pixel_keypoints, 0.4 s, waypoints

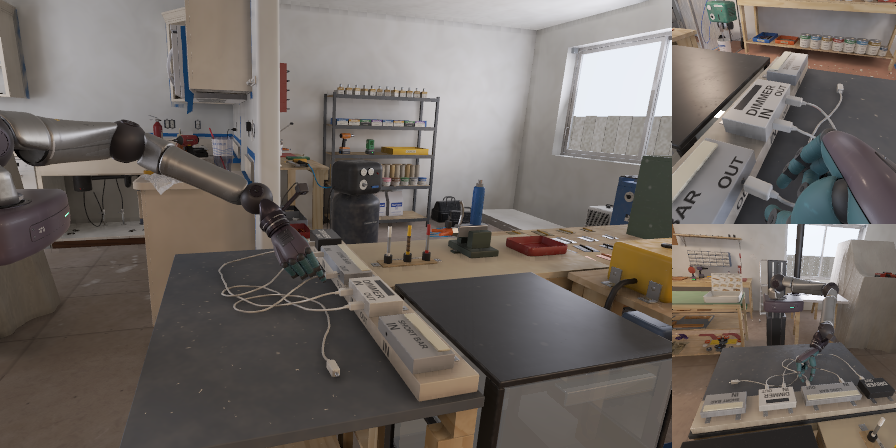R -37 117 954, 53 77 36, 28 25 -93, 9, tips 16 30 124, 15 64 125, 7 42 70, -10 40 63, -21 39 56. Base. Camera 394, 3 -97 -25

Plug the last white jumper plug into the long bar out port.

R454515501482572497484576504t499504500i499496500m500501504r500500502l500501503 B500500500
